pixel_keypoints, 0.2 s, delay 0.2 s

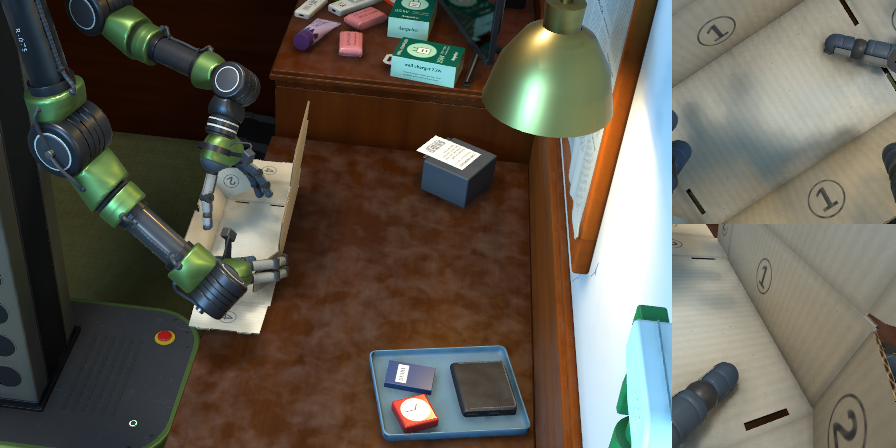R -132 73 1908, 55 -15 82, 84 7 -55, 58, tips 0 -38 146, 12 37 147, -12 38 147. L -194 -36 1965, 20 88 44, -70 44 -57, 126, tips 0 73 146, 12 -74 146, -12 -68 149. Base. Camera 1955, 4 -79 -61

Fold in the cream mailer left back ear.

R388577503412558504447563501t500496500i500494499m500500500 L397334546391440540445394536t500501499m500494498 B500500500
